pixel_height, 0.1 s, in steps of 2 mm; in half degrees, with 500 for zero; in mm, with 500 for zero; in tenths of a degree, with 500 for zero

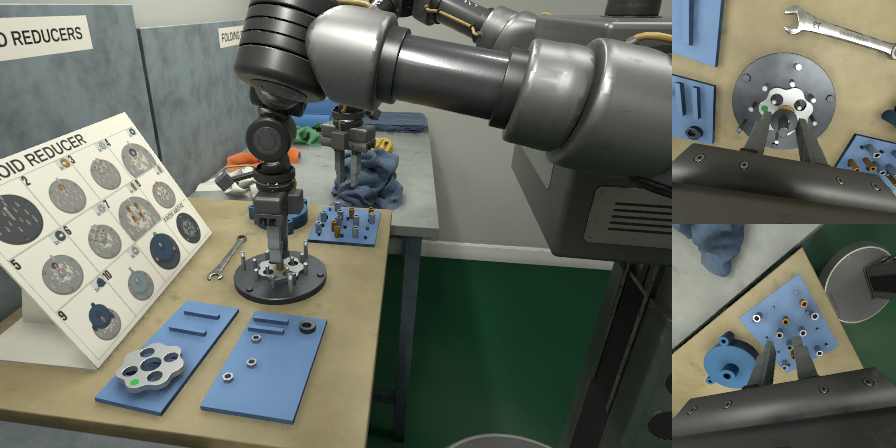R 25 349 966, 0 100 0, 86 0 -51, 25. L -103 396 725, 0 100 0, 14 0 99, 35. Base. Camera 1306, 0 43 90, 100 0 0

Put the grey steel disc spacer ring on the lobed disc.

R347178479 L279251452500500500488 B500500500
